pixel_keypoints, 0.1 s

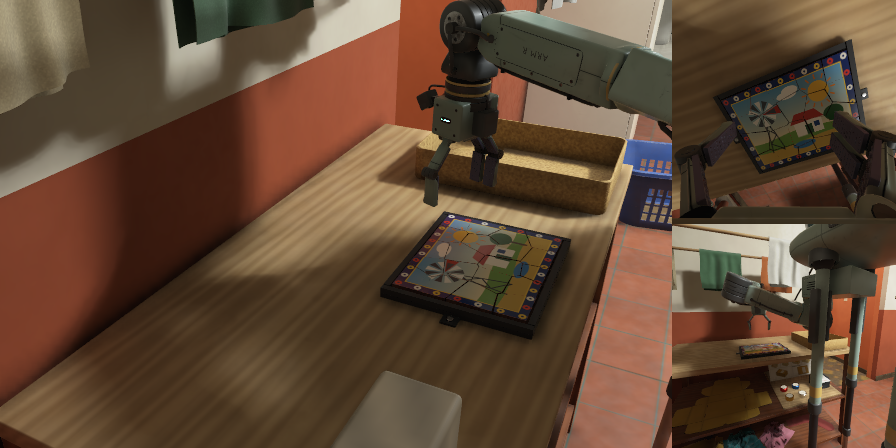R 185 -51 1007, 0 89 46, 76 -30 58, 110. Base. Camera 560, 0 -88 -47

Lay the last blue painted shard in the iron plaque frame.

R626330505590460505645426505 B500500500
